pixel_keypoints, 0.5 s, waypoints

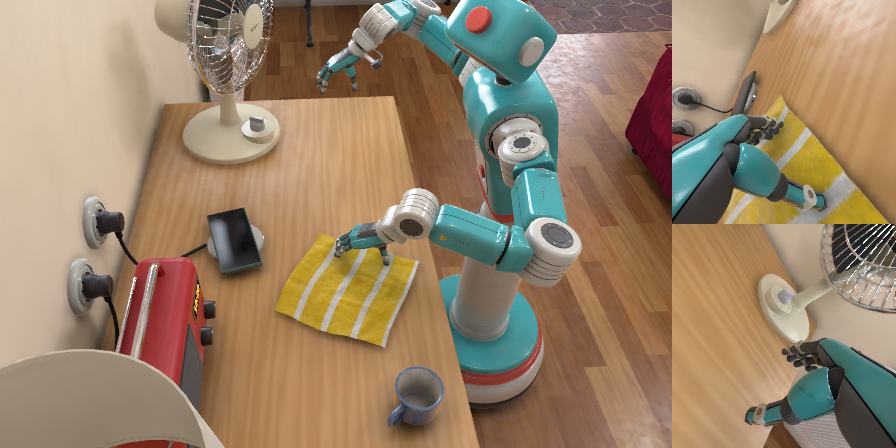R 5 -294 1249, -3 70 71, -99 8 -13, 60, tips 10 -4 82, 14 66 83, 3 65 82, -8 66 80, -18 66 69. L 49 54 996, -2 69 72, 93 29 -25, 63, tips 10 10 80, 14 -72 81, 3 -72 82, -8 -72 79, -19 -71 66. Camera 1507, 0 -71 -71

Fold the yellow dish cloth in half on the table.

R503222501517297500484299501t499498500i500499500m500500500r500500500l500501500 L526456529545538528501522523t500500500i500500500m500500500r500500500l500500500
